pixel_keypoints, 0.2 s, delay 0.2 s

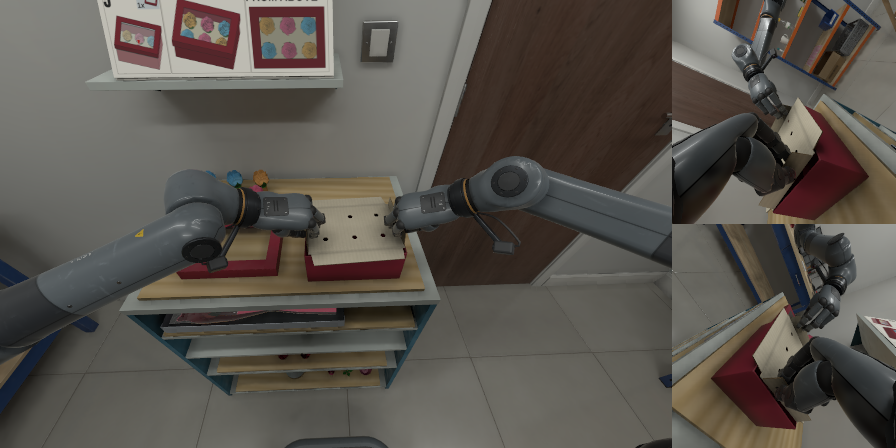R 141 12 544, -9 29 95, -100 -1 -9, 0, tips 16 41 123, 24 52 124, 6 54 124, -13 41 58. L -57 16 524, 21 30 93, -96 22 15, 2, tips 17 -34 123, 24 -53 125, 6 -52 122, -14 -43 56. Base. Head -2 45. Camera 523, 0 -71 -71

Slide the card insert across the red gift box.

R587479497569508498560508499t508536480i499482490m500481489r500500499 L448484507471513507491501485t501514500i501485500m500485502r500503508 B500500500
